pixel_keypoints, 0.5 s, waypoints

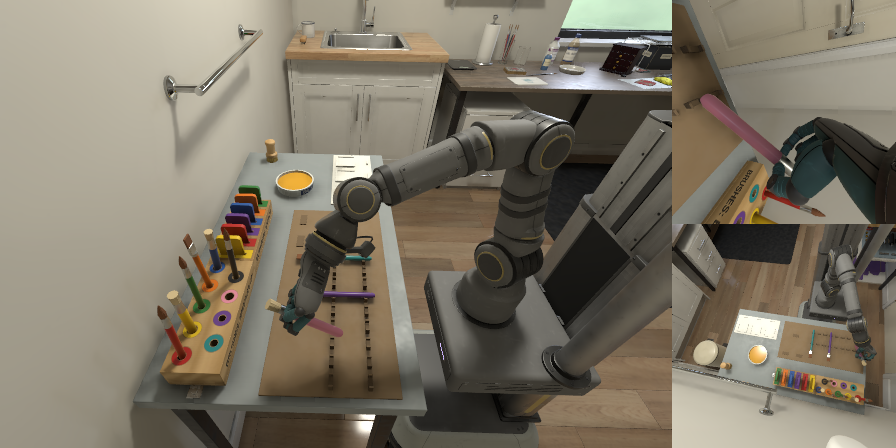R -81 145 498, -60 56 57, -8 67 -73, 5, tips 15 26 90, 17 49 92, 6 38 53. Base. Camera 577, 1 -75 -66

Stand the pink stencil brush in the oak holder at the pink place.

R466543623403547540398561548t501507497i500493496m500500501
